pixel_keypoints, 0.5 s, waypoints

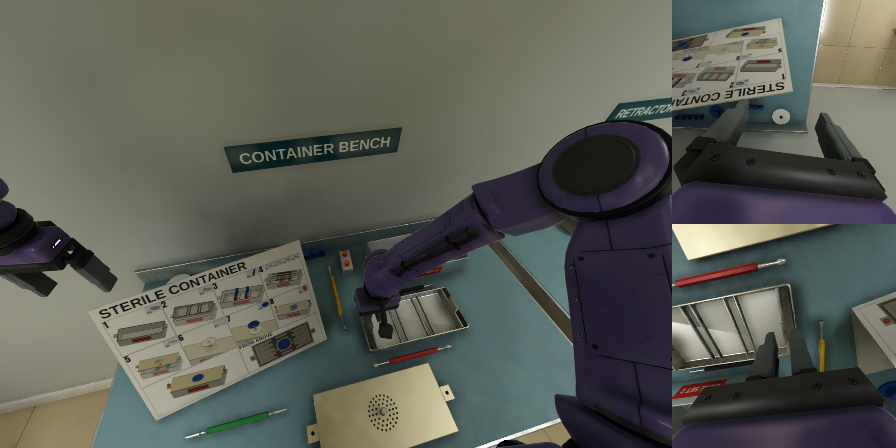R 95 241 648, 0 69 72, -97 16 -16, 20. L -459 107 440, 0 70 72, -100 6 -6, 94. Base. Camera 1537, 0 -70 -72

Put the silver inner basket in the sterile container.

R539614551540642544527648544 L179523500 B500500500
